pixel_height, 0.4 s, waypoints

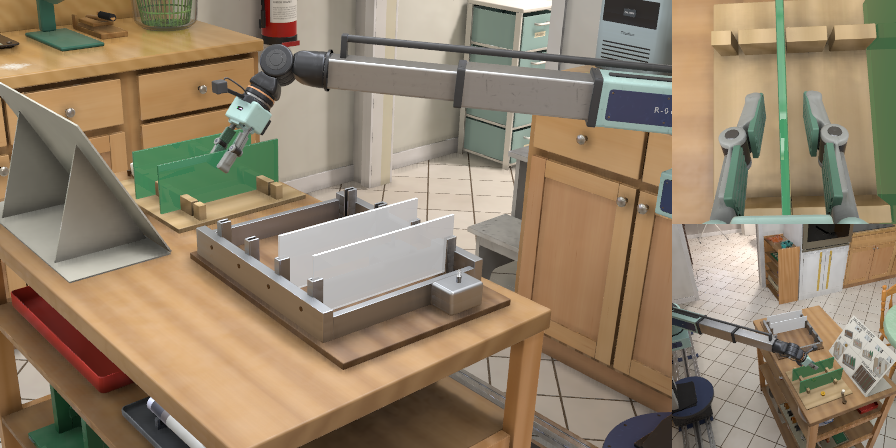R -224 598 1721, -51 76 -41, -63 0 78, 30. Base. Camera 688, 1 39 92, 100 -1 0

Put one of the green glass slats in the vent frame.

R219160090500500500470 B500500500
